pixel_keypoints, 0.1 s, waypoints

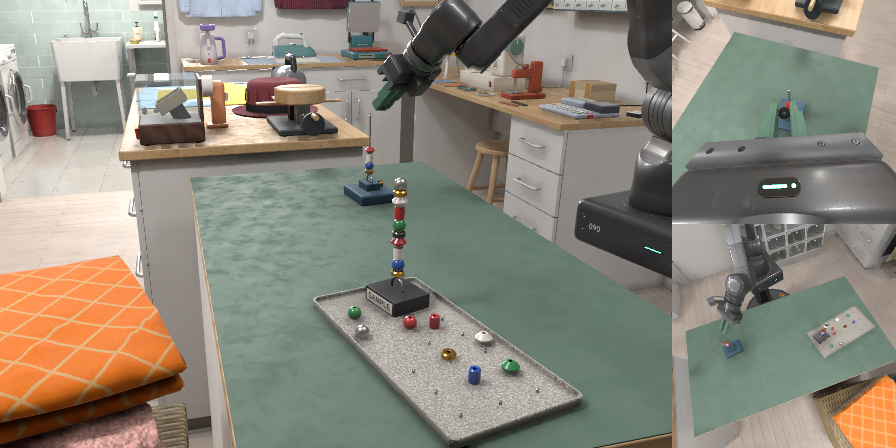R 93 -240 1256, -46 46 76, 77 -21 60, 16. Base. Camera 407, 0 -94 -34

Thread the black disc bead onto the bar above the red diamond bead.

R573257518537316523544314515 B500500500
